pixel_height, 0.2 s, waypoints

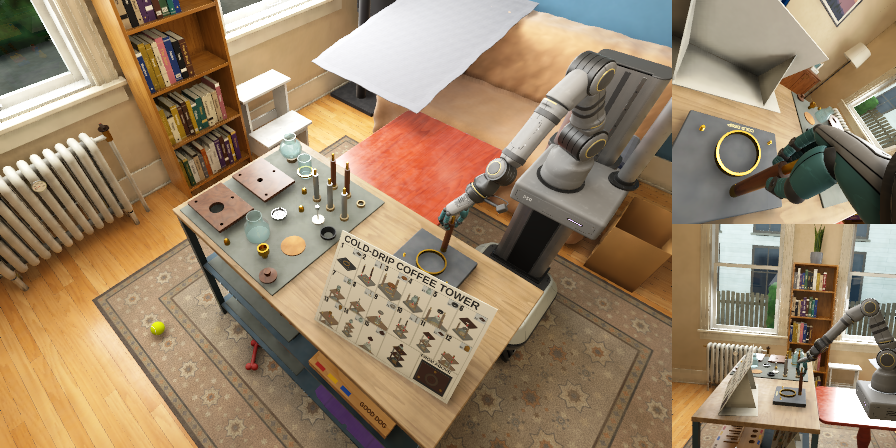R 340 910 785, 0 100 0, -99 0 -14, 13, tips 12 24 104, 18 50 105, 4 50 105. Base. Camera 1063, -1 75 66, 100 1 0

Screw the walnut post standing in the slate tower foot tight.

R450224153500565501487t502510497i499492497m500497499 B500500500
